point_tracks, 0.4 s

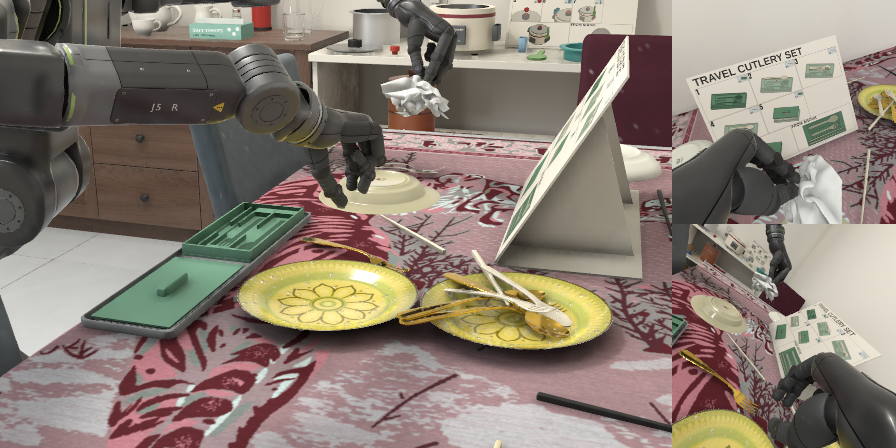R 15 -42 1092, 23 81 55, 59 -56 58, 18, tips 15 30 125, 23 63 125, 6 64 125, -10 40 66, -21 39 59. L 146 -235 1452, -13 99 -9, -94 -10 32, 0, tips 18 -42 125, 26 -52 126, 8 -48 126, -10 -43 56, -22 -42 51. Base. Camera 1197, -1 -95 -32
0: (324.3, 101.7, 1.026)
1: (338.3, 196.7, 1.080)
2: (356.5, 179.9, 1.103)
3: (0.015, 0.030, 0.125)
4: (0.023, 0.063, 0.125)
5: (0.006, 0.064, 0.125)
6: (-0.010, 0.040, 0.066)
7: (-0.021, 0.039, 0.059)
10: (434.2, 7.1, 1.463)
11: (419.0, 78.1, 1.456)
12: (431.1, 78.6, 1.449)
13: (0.018, -0.042, 0.125)
14: (0.026, -0.052, 0.126)
15: (0.008, -0.048, 0.126)
16: (-0.010, -0.043, 0.056)
17: (-0.022, -0.042, 0.051)
base: (0.000, 0.000, 0.000)

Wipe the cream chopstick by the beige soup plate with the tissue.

0: (324.2, 101.7, 1.026)
1: (338.3, 196.8, 1.080)
2: (356.5, 179.9, 1.103)
4: (0.024, 0.063, 0.125)
6: (-0.010, 0.041, 0.066)
13: (0.017, -0.061, 0.118)
14: (0.021, -0.040, 0.122)
15: (0.005, -0.039, 0.121)
17: (-0.022, -0.042, 0.052)
